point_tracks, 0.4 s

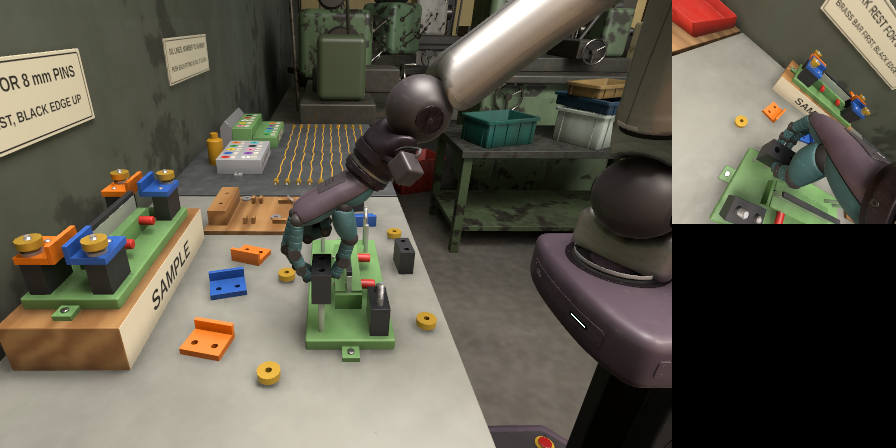R -20 60 554, -1 90 44, -100 0 -1, 21, tips 16 28 124, 24 64 125, 7 65 125, -10 43 56, -22 42 51. Base. Camera 408, 1 -90 -44
0: (319.4, 183.5, 0.501)
1: (335.6, 268.1, 0.554)
2: (304.7, 268.0, 0.554)
3: (0.016, 0.028, 0.124)
4: (0.024, 0.064, 0.125)
5: (0.007, 0.065, 0.125)
6: (-0.010, 0.043, 0.056)
7: (-0.022, 0.042, 0.051)
base: (0.000, 0.000, 0.000)

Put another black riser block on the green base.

0: (320.4, 218.2, 0.522)
1: (330.5, 296.6, 0.574)
2: (311.4, 296.6, 0.574)
3: (0.018, 0.045, 0.119)
4: (0.023, 0.055, 0.123)
5: (0.006, 0.057, 0.122)
